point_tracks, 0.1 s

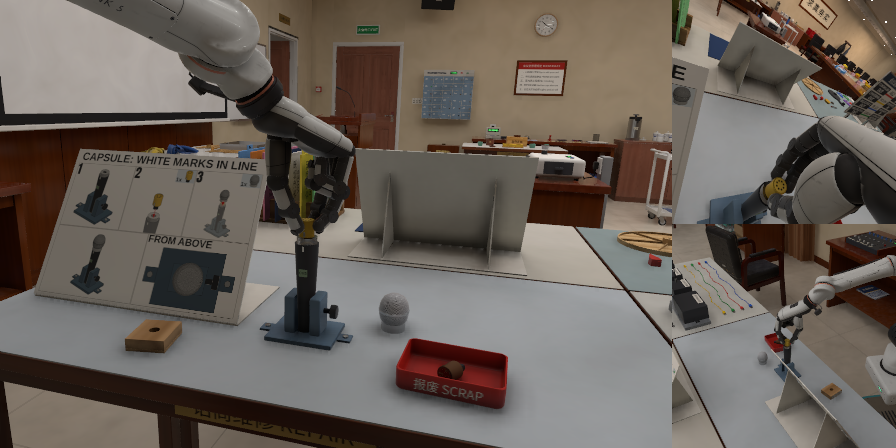R -44 -6 764, 1 96 29, 80 -18 57, 13, tips 21 49 176, 34 86 178, 8 79 177, -14 61 79, -31 59 72. Camera 364, 3 -97 -23
0: (303.9, 140.7, 0.729)
1: (297.2, 221.0, 0.755)
2: (315.1, 217.2, 0.773)
3: (0.021, 0.049, 0.176)
4: (0.034, 0.086, 0.178)
5: (0.008, 0.079, 0.177)
6: (-0.014, 0.061, 0.079)
7: (-0.031, 0.059, 0.072)

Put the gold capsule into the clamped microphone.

0: (303.8, 142.6, 0.730)
1: (300.7, 222.0, 0.758)
2: (311.7, 219.7, 0.770)
3: (0.024, 0.064, 0.171)
4: (0.032, 0.074, 0.174)
5: (0.008, 0.076, 0.176)
6: (-0.015, 0.061, 0.080)
7: (-0.030, 0.059, 0.072)
